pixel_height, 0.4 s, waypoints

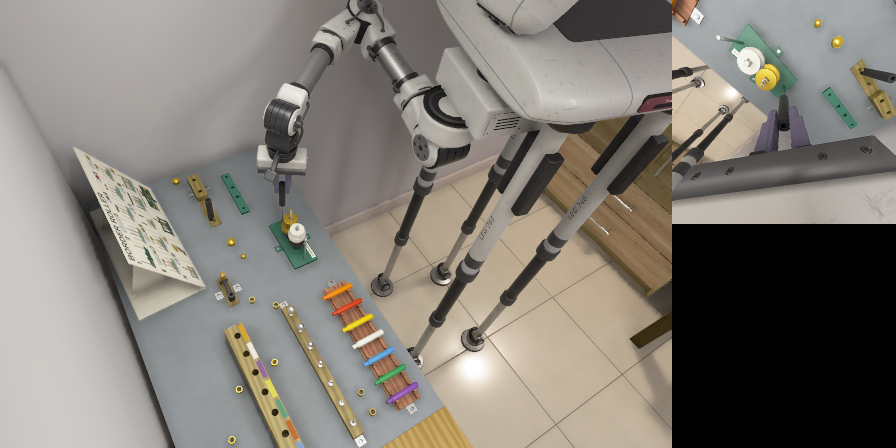R -48 893 752, 0 100 0, -100 0 -1, 15. Base. Camera 1056, 8 81 59, 100 -10 0

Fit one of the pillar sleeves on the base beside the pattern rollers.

R281196127500500500485 B500500500
